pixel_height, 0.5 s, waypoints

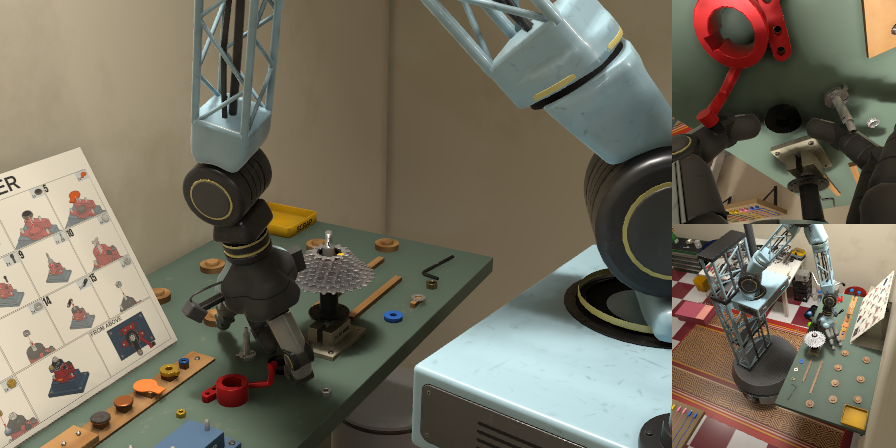R -72 605 1055, 20 96 17, -49 -5 87, 46, tips 0 -36 158, 30 125 157, 0 33 160, -30 125 156. Camera 618, 0 36 93, 100 0 0

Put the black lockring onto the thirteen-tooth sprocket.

R282361012500500500472t500509500i500500500m500490500r500500500
